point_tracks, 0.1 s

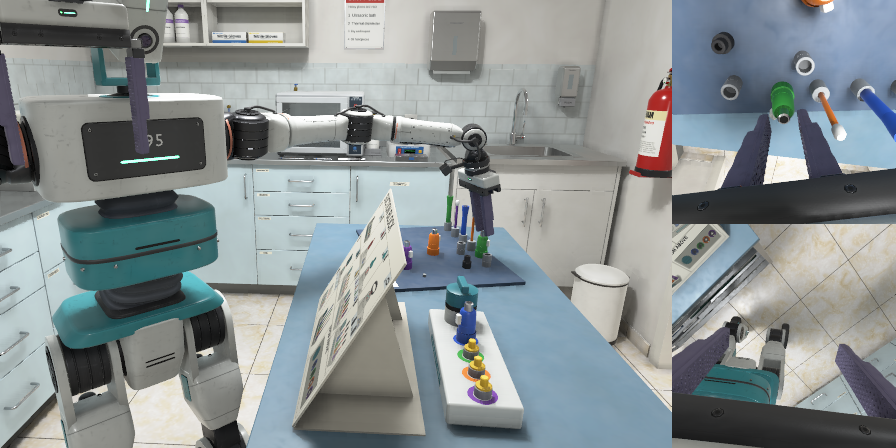R -310 -93 592, -1 95 30, -78 18 -59, 128. L 408 13 1322, 22 91 35, -28 -29 92, 33. Base. Camera 495, 1 -95 -30
0: (66.9, 43.4, 0.556)
1: (143.8, 142.6, 0.636)
2: (11.2, 153.0, 0.548)
10: (478.4, 186.8, 1.280)
11: (478.3, 224.9, 1.346)
12: (489.1, 230.6, 1.298)
base: (0.000, 0.000, 0.000)

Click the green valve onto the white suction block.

10: (478.1, 189.0, 1.282)
11: (478.1, 227.0, 1.348)
12: (488.8, 232.7, 1.300)
